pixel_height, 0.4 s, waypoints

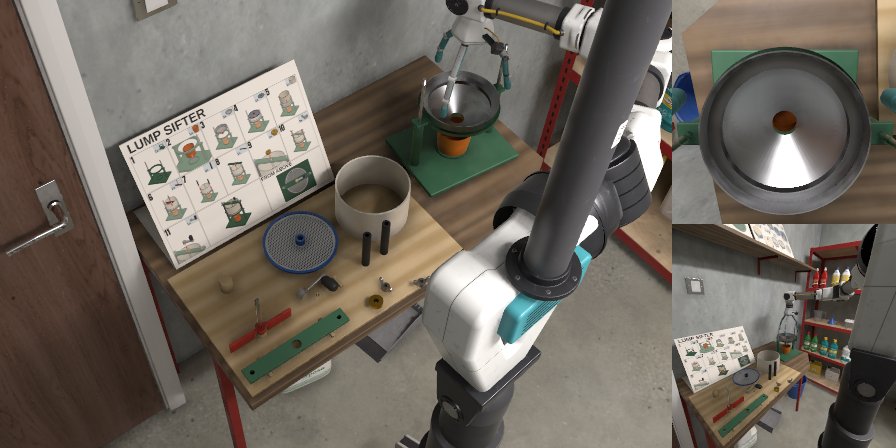R 283 1326 1341, 0 100 0, -100 0 0, 175, tips 0 -96 199, 83 48 200, -83 48 200. Base. Camera 1543, 0 81 59, 100 0 0

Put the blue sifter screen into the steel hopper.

R464069262500500500483t500513500i490494500m509494500 B500499500
